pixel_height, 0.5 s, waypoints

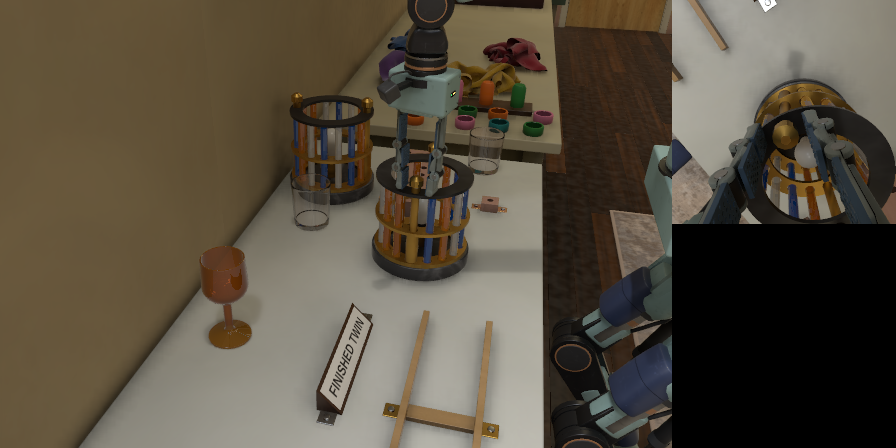R 133 474 951, 0 100 0, -85 0 52, 40. Base. Camera 669, 0 51 86, 100 0 0

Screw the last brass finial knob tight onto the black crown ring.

R418151243500500500500 B500500500
